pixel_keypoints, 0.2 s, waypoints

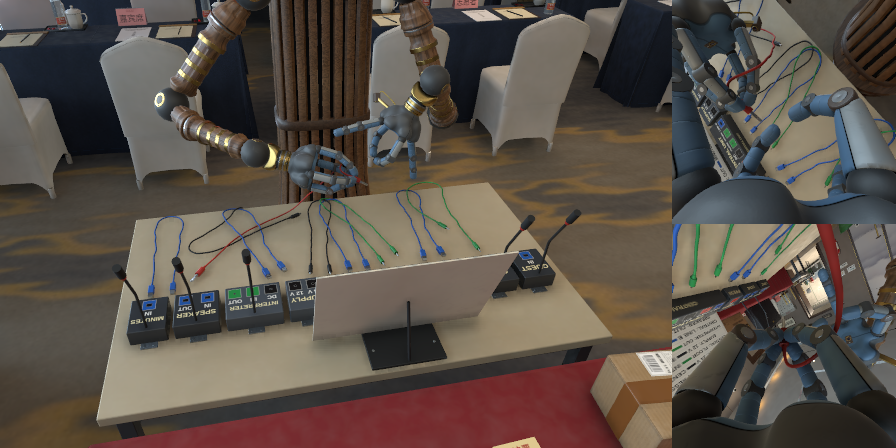R 42 -134 1473, 97 24 3, 23 -88 -42, 9, tips 0 -14 178, 14 0 178, 1 15 179, -15 -1 179. L 112 -192 1521, -57 72 40, -19 -59 79, 23, tips 0 22 163, 146 0 158, 0 -21 163, -146 0 158. Base. Camera 965, 0 -80 -60

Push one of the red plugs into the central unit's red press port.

R472414500512434499514424501t500520487i472501480m499469479r530501479 L560355500534396502538409498t500500500i499500500m500500500r500500501 B500500500
